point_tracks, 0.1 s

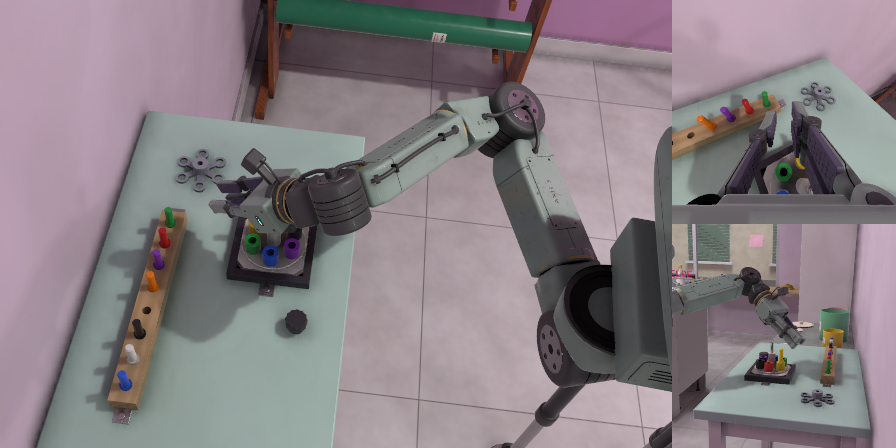R -166 -37 1150, -70 -3 71, 55 -67 50, 19. Base. Camera 1054, 7 -57 -82
0: (276.2, 199.8, 1.064)
1: (217.2, 207.3, 1.140)
2: (233.1, 190.4, 1.160)
base: (0.000, 0.000, 0.000)

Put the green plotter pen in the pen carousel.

0: (248.6, 209.0, 1.084)
1: (188.9, 218.3, 1.155)
2: (205.9, 198.8, 1.177)
